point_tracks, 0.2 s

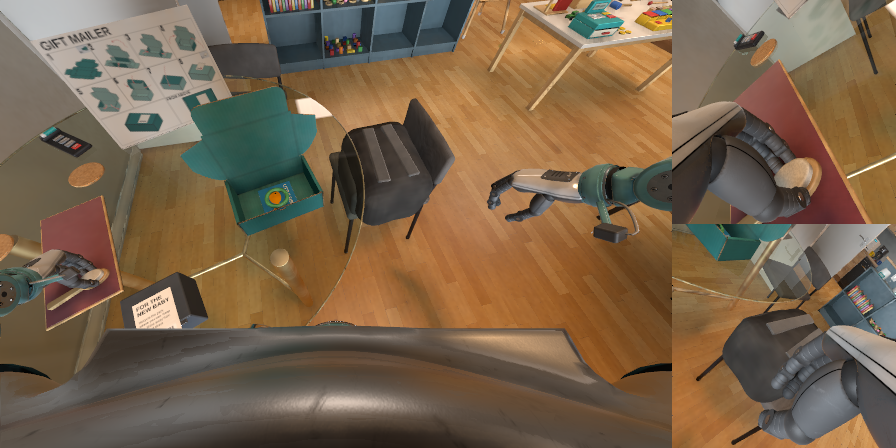R 363 -31 487, 0 47 88, -57 -72 39, 24, tips 15 27 124, 21 66 125, 4 66 125. L -591 125 538, 0 47 88, 66 66 -35, 27, tips 15 -25 124, 21 -66 125, 3 -68 125. Base. Head 0 62. Camera 564, 0 -47 -88
0: (548.7, 171.7, 0.381)
1: (511.2, 216.1, 0.478)
2: (493.6, 201.9, 0.495)
3: (0.015, 0.027, 0.124)
4: (0.021, 0.066, 0.125)
5: (0.004, 0.066, 0.125)
10: (29.1, 258.2, 0.432)
11: (91.6, 282.2, 0.530)
12: (86.4, 267.8, 0.546)
13: (0.015, -0.025, 0.124)
14: (0.021, -0.066, 0.125)
15: (0.003, -0.068, 0.125)
base: (0.000, 0.000, 0.000)
head: (-0.001, 1.080)

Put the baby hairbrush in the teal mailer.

3: (0.015, 0.028, 0.124)
4: (0.021, 0.067, 0.125)
10: (22.7, 256.4, 0.423)
11: (86.7, 278.8, 0.523)
12: (83.1, 268.8, 0.535)
13: (0.017, -0.046, 0.118)
14: (0.020, -0.052, 0.121)
15: (0.004, -0.058, 0.122)
